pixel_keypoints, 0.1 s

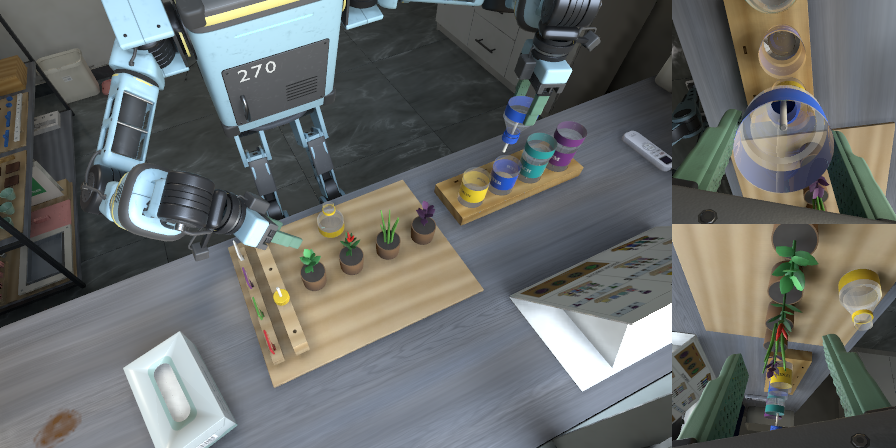R -96 18 746, 59 25 76, -63 -45 64, 56. L 390 -239 829, 0 61 79, 5 79 -61, 61. Base. Camera 841, -7 -58 -81

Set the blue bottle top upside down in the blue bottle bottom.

R402490491461529504431521494 L705275546690366547679333539 B500500500
